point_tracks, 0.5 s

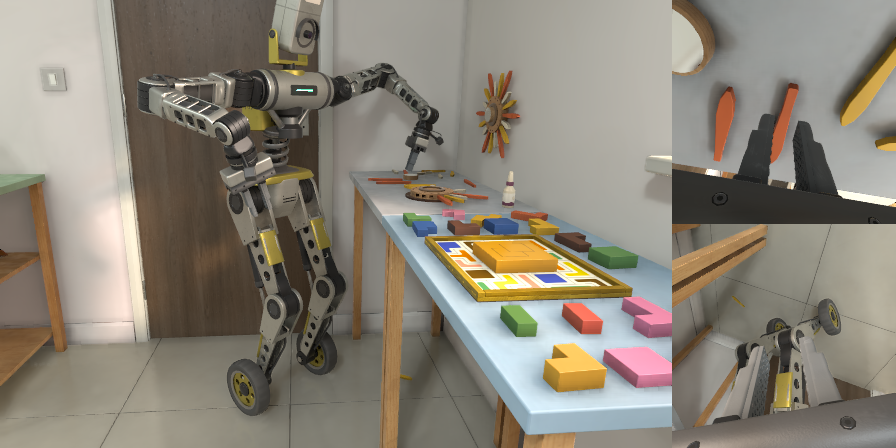R -181 -39 1126, 20 80 57, -82 45 -35, 28. L 284 -218 1819, -31 92 22, 7 25 -97, 18. Base. Camera 1145, 0 -97 -26
0: (243.9, 163.0, 1.058)
1: (268.3, 202.3, 1.134)
2: (250.7, 211.1, 1.117)
10: (419.3, 136.6, 1.793)
11: (409.4, 167.2, 1.801)
12: (407.2, 165.9, 1.838)
base: (0.000, 0.000, 0.000)

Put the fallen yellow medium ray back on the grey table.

10: (402.0, 127.1, 1.802)
11: (385.1, 154.5, 1.825)
12: (384.1, 151.9, 1.860)
